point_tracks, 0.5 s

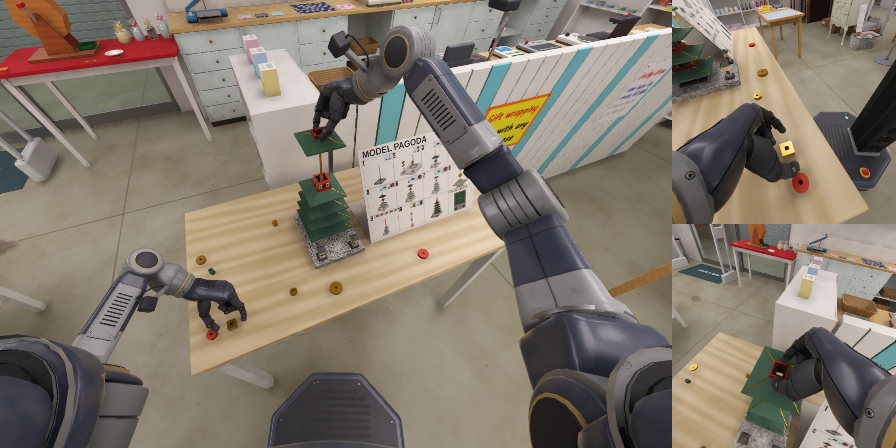R -37 -216 561, -45 68 58, -40 -74 55, 14, tips 15 26 124, 15 66 126, 7 45 64, -10 43 57, -22 42 52. L -273 250 626, 19 90 40, -93 30 -22, 34, tips 15 -13 124, 15 -81 126, 6 -44 74, -10 -40 66, -21 -39 59. Base. Camera 680, 0 -62 -79
0: (343.4, 75.2, 0.491)
1: (321.5, 133.0, 0.551)
2: (316.1, 125.2, 0.570)
3: (0.015, 0.026, 0.124)
4: (0.015, 0.066, 0.126)
5: (0.007, 0.045, 0.064)
6: (-0.010, 0.043, 0.057)
7: (-0.022, 0.042, 0.052)
10: (209.9, 283.4, 0.578)
11: (217.5, 324.8, 0.620)
12: (239.0, 316.7, 0.632)
13: (0.015, -0.013, 0.124)
14: (0.015, -0.081, 0.126)
15: (0.006, -0.044, 0.074)
16: (-0.010, -0.040, 0.066)
17: (-0.021, -0.039, 0.059)
base: (0.000, 0.000, 0.000)

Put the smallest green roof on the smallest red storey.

0: (342.7, 98.2, 0.526)
1: (321.2, 148.5, 0.591)
2: (318.1, 143.8, 0.602)
3: (0.016, 0.033, 0.123)
4: (0.016, 0.058, 0.124)
7: (-0.022, 0.041, 0.051)
10: (212.0, 285.6, 0.589)
11: (221.5, 325.4, 0.632)
12: (238.4, 319.0, 0.642)
13: (0.015, -0.019, 0.124)
14: (0.015, -0.072, 0.125)
15: (0.007, -0.044, 0.074)
17: (-0.021, -0.039, 0.060)
